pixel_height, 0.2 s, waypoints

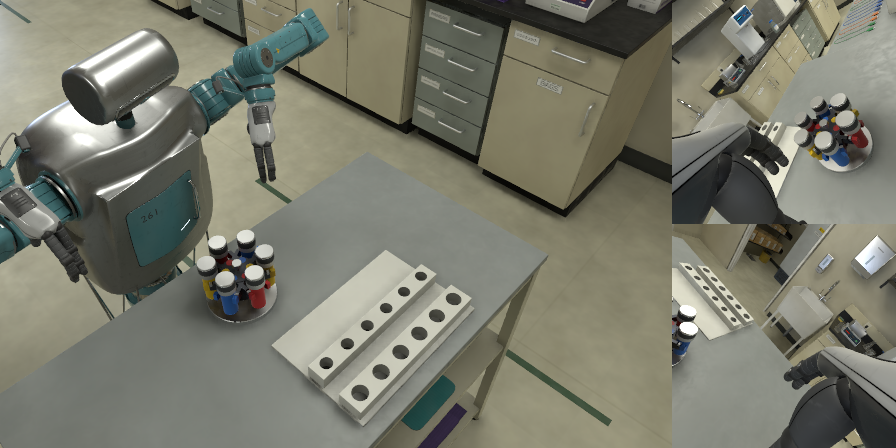R -464 694 626, 0 100 0, 82 0 -57, 96, tips 15 -12 123, 21 106 124, 4 106 125. L -158 776 971, 0 100 -1, -25 1 97, 70, tips 15 -5 124, 21 -89 126, 4 -90 125. Base. Camera 1016, 0 70 71, 100 -1 0

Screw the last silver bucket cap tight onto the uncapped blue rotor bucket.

R056255322500499500500t500500500i500500500 L262162243501499500500t500500500i500500500m500500500 B500500500
